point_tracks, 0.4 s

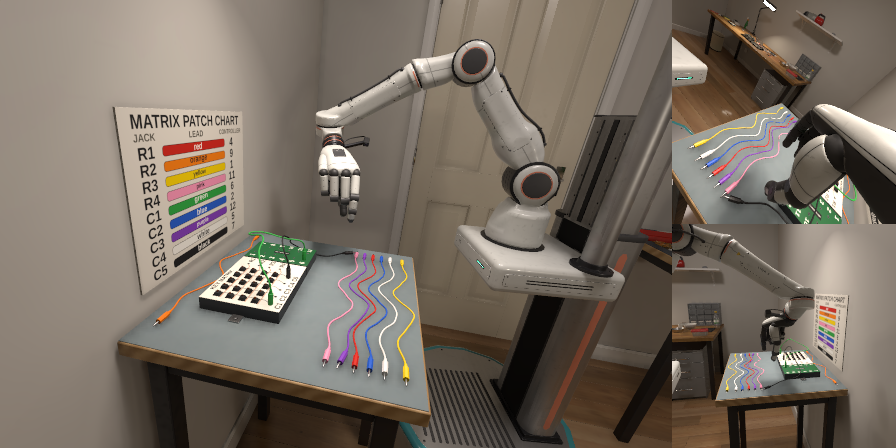R 31 -32 865, 1 98 19, 19 18 -96, 47, tips 22 20 177, 21 113 178, 9 62 105, -14 58 93, -31 56 84. Base. Camera 413, 9 -94 -34
0: (345.8, 168.4, 0.842)
1: (343.4, 209.9, 0.897)
2: (348.8, 213.3, 0.833)
3: (0.022, 0.020, 0.177)
4: (0.021, 0.113, 0.178)
5: (0.009, 0.062, 0.105)
6: (-0.014, 0.058, 0.093)
7: (-0.031, 0.056, 0.084)
base: (0.000, 0.000, 0.000)

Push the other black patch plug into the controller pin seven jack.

0: (333.4, 196.7, 0.874)
1: (343.3, 227.9, 0.954)
2: (350.6, 235.6, 0.895)
3: (0.022, 0.020, 0.176)
7: (-0.030, 0.056, 0.084)
